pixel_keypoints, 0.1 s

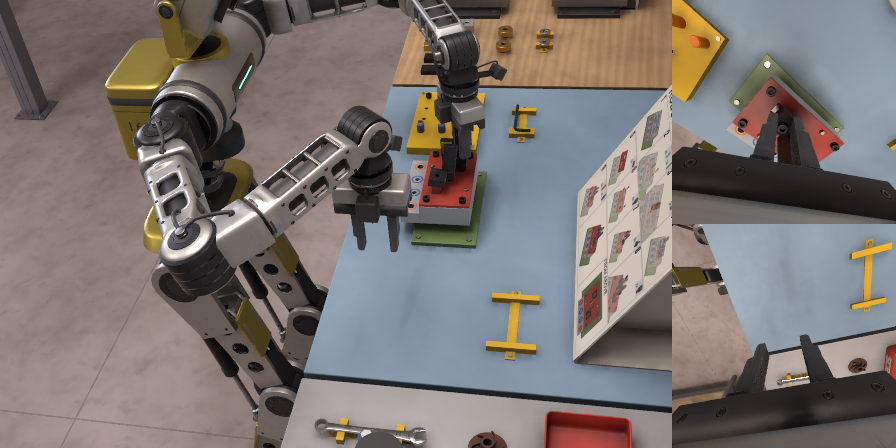R 65 27 1404, 12 75 65, 97 5 -24, 40. L 236 -142 1689, 12 75 65, 29 60 -74, 17. Base. Camera 2017, -12 -75 -65

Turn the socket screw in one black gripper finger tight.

R533435500 L621304501633391501613379501 B500500500
